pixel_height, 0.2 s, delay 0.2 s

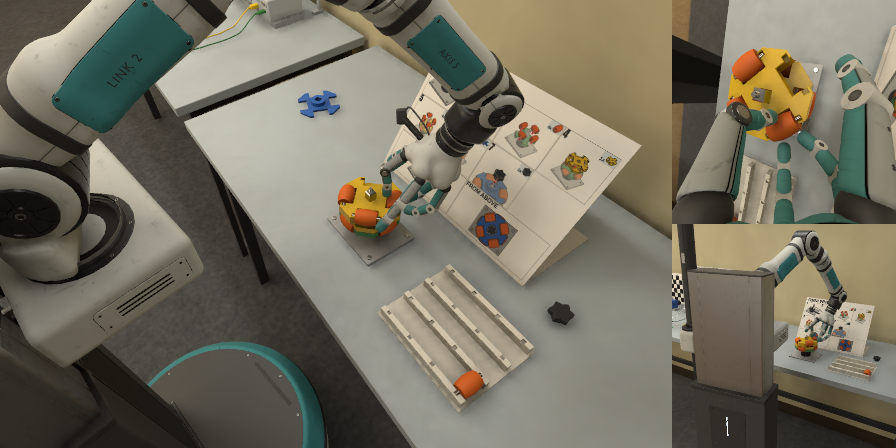R 94 602 556, -47 88 5, 86 47 -18, 36, tips 0 -26 146, 90 -29 145, 15 21 146, -15 21 147, -90 -29 145. Base. Camera 711, -4 77 63, 100 5 0

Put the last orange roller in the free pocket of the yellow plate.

R421206143490514482503t500499500i518494489m501501500r500500500l482494488 B500500500
